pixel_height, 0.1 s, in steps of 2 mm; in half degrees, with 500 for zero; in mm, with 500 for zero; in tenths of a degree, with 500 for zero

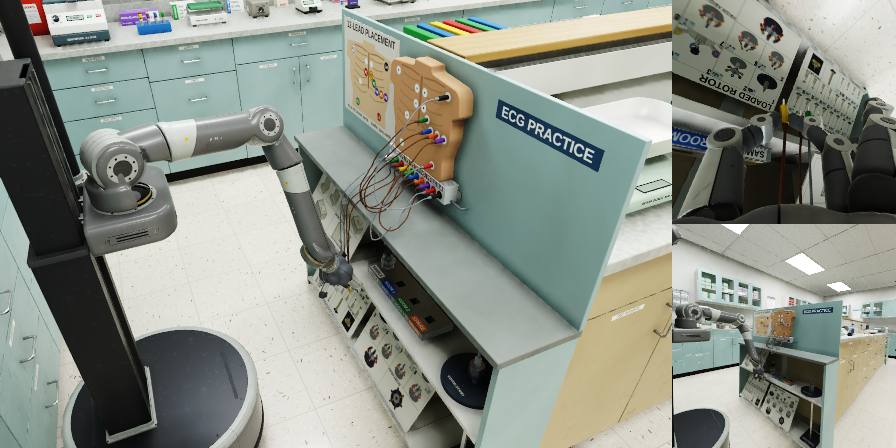R 20 1129 1288, 34 85 40, -82 6 57, 5, tips 0 -14 175, 30 109 170, 0 14 178, -30 109 169. Base. Camera 1580, -1 56 83, 100 2 0

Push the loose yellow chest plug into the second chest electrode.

R347285228500500500495t500525487i500496502m500458474r500495503 B500500500
